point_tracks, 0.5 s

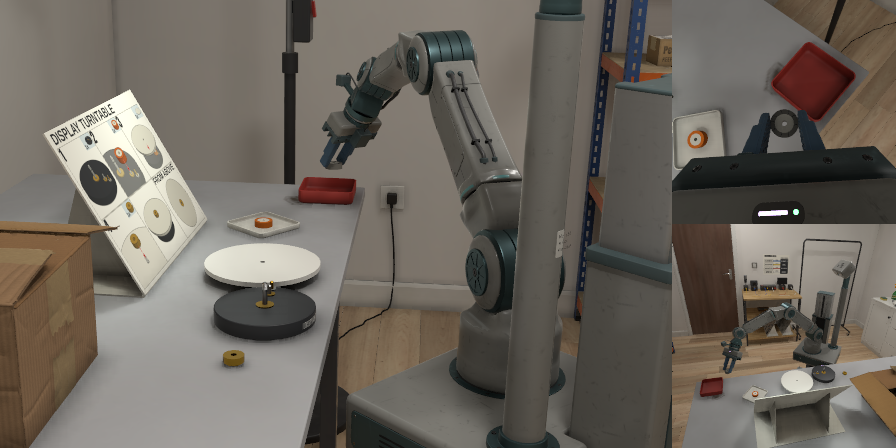R -4 -136 1992, -40 66 64, 77 -14 62, 34. Base. Camera 580, 2 -95 -30
0: (356.3, 116.4, 1.916)
1: (322.9, 159.5, 1.975)
2: (342.7, 157.0, 2.009)
base: (0.000, 0.000, 0.000)

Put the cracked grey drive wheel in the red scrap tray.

0: (358.3, 124.2, 2.002)
1: (335.5, 161.6, 2.084)
2: (343.3, 160.5, 2.094)
